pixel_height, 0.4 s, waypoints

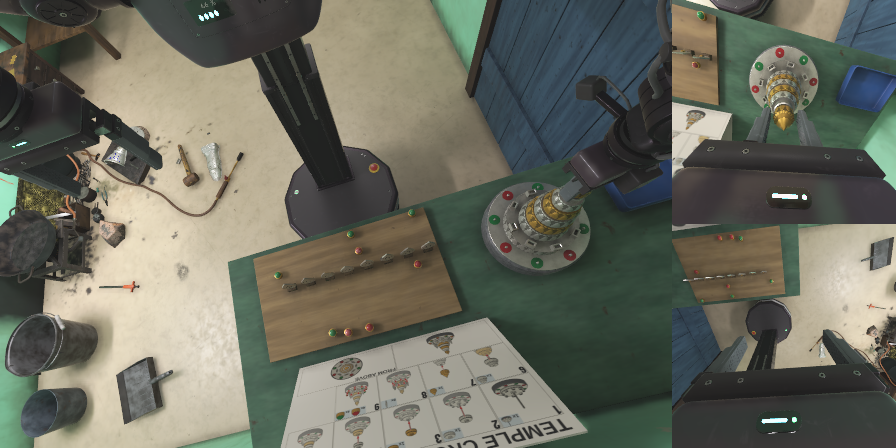R -358 322 197, 0 100 0, -97 0 -24, 110. L 291 544 221, 0 100 0, 92 0 38, 37. Base. Camera 778, -18 93 32, 98 19 0

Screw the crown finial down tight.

R110171456500500500500 L582186234500417500501 B500500500
